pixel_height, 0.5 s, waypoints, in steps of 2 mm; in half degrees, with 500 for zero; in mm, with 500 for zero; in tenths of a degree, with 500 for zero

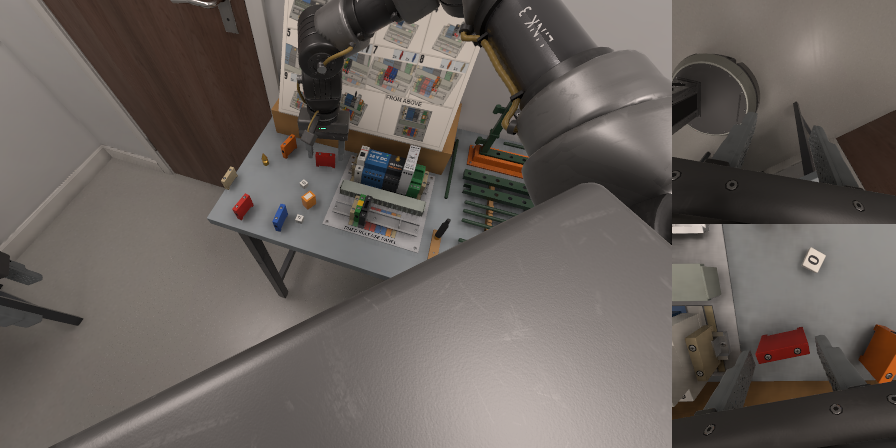R -26 560 512, 0 100 0, -99 0 12, 66. L -441 415 107, 0 100 -1, -44 1 90, 57. Base. Camera 1390, 0 88 48, 100 0 0

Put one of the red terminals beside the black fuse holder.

R325153415500500500470 B500500500
